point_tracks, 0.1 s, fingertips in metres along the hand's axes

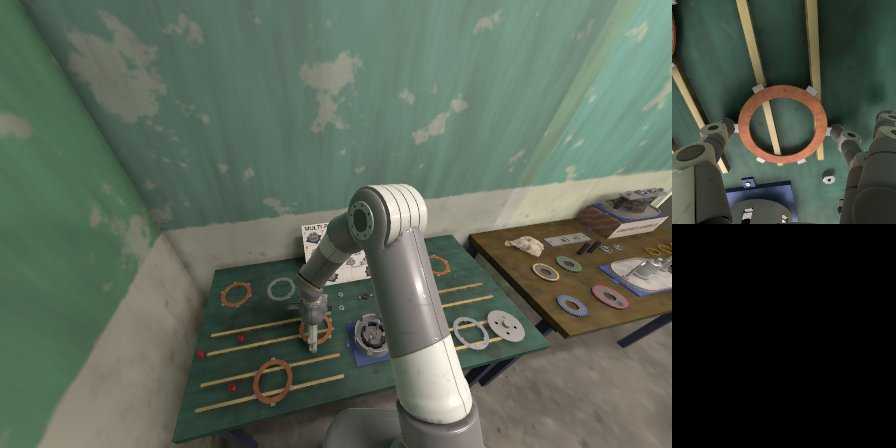R -77 382 866, 0 77 64, 1 -64 77, 130, tips 0 -79 177, 30 119 162, 0 74 180, -30 119 161. Base. Camera 864, 0 -78 -63
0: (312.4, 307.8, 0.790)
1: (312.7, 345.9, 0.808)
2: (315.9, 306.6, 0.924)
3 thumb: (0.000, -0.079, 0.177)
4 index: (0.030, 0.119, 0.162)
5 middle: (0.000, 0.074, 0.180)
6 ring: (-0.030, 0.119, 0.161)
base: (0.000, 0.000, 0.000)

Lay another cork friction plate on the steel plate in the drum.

0: (312.3, 308.0, 0.790)
1: (312.9, 343.8, 0.815)
2: (315.8, 308.4, 0.919)
3 thumb: (0.000, -0.058, 0.179)
4 index: (0.030, 0.111, 0.168)
5 middle: (0.000, 0.044, 0.181)
6 ring: (-0.030, 0.111, 0.167)
